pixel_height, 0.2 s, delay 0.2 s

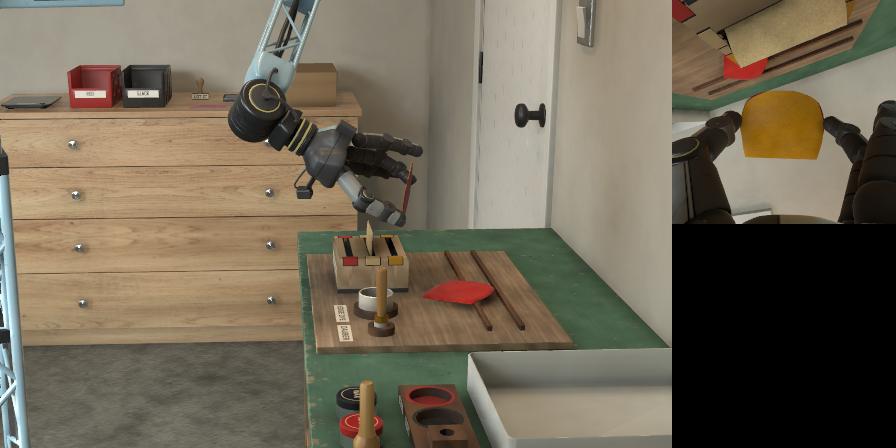R 107 396 1733, 86 51 0, 18 -31 93, 104, tips 0 -66 176, 30 116 165, 0 61 178, -30 108 169. Camera 569, 0 25 97, 100 0 0

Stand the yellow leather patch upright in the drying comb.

R385202152463474490485t500503500i500501500m500495500r500501500
